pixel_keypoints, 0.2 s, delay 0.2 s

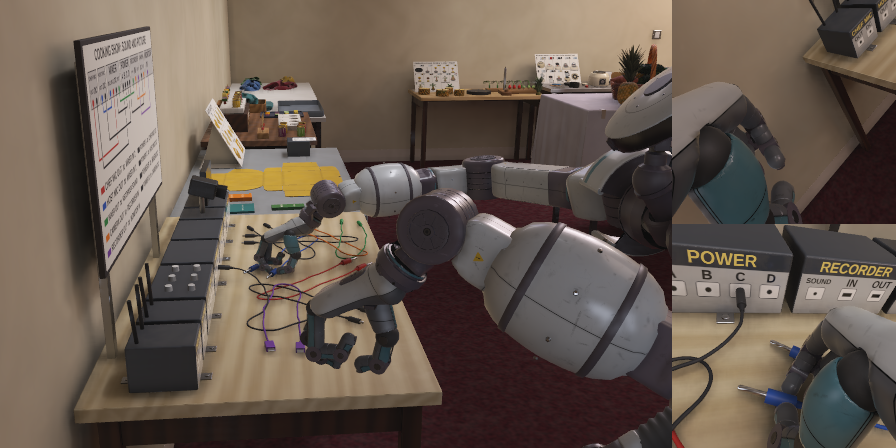R -166 137 1902, -14 99 -2, -92 -12 38, 1, tips 24 42 132, 27 72 135, 9 54 92. L 16 196 938, 0 95 30, 96 9 -28, 6, tips 24 -39 133, 26 -77 135, 9 -54 93. Base. Camera 702, 0 -95 -30

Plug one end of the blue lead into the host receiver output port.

R444506499440572500436571498t501510496i501490495m500499493 L511594500518720501502715500t499501500i500500500m500500500 B500500500
